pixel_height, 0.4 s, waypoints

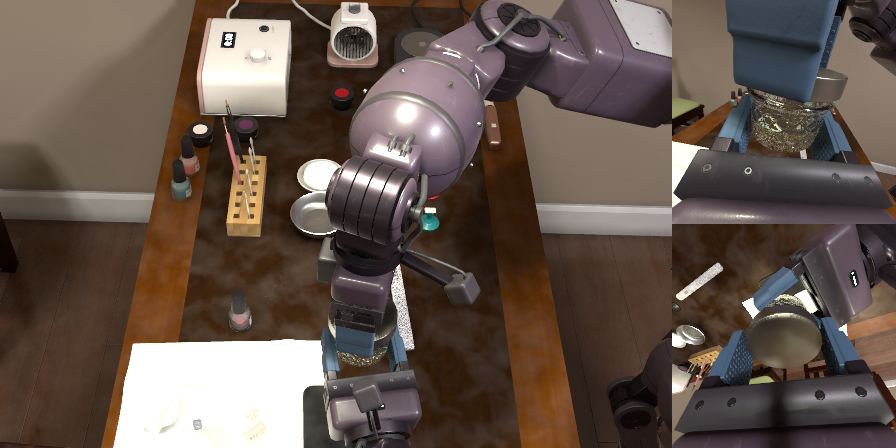R 46 779 591, 0 100 1, -23 1 -97, 73. L 44 834 596, -16 -26 95, 98 1 17, 61. Camera 1047, 2 73 68, 100 -2 0

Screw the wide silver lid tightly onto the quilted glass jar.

R362312268500566501490 L359338214500500500490
